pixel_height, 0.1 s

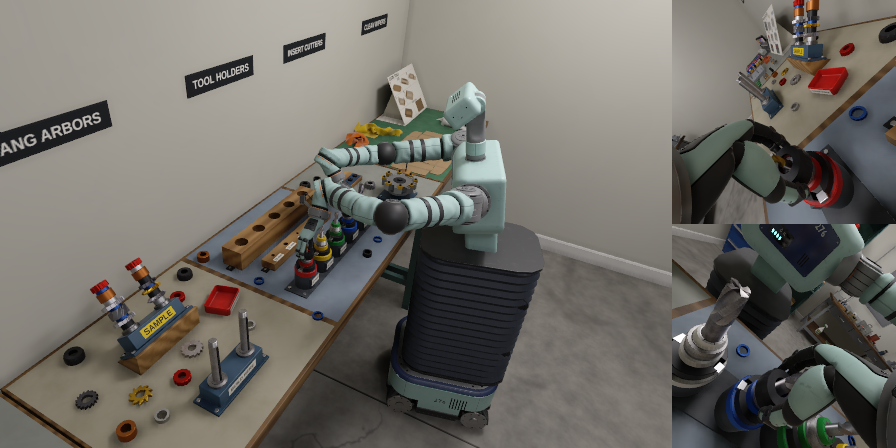R 95 871 1436, 0 100 0, 83 0 -56, 47, tips 13 10 105, 20 69 105, 5 69 105. L -44 872 1169, 0 100 0, 40 0 92, 47, tips 13 -9 105, 20 -69 105, 5 -68 106. Base. Camera 1002, 3 55 84, 100 -6 0

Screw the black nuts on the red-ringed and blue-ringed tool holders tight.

R347209131500510500496t500504500i499500500m500500500 L305251130500510500496t500501500i500505500m500506500 B500500500
